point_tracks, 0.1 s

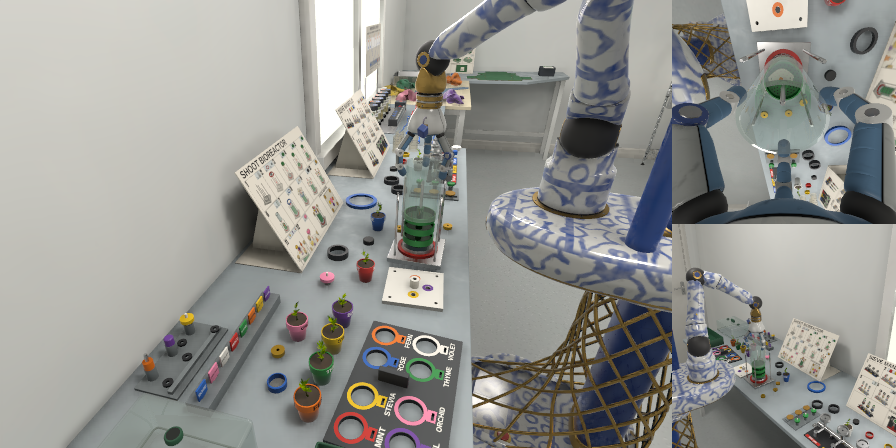R 216 -137 979, 2 89 46, -67 -33 66, 89, tips 0 -54 147, 45 26 146, -45 26 147. Base. Camera 602, -2 -88 -48
0: (426.6, 118.3, 0.923)
1: (441.3, 172.9, 0.943)
2: (405.0, 162.3, 1.015)
3: (0.000, -0.054, 0.147)
4: (0.045, 0.026, 0.146)
5: (-0.045, 0.026, 0.147)
base: (0.000, 0.000, 0.000)

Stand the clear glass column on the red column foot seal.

0: (426.6, 118.0, 0.923)
1: (438.6, 171.8, 0.947)
2: (407.3, 162.7, 1.010)
3: (0.000, -0.038, 0.145)
4: (0.023, 0.013, 0.142)
5: (-0.022, 0.013, 0.143)
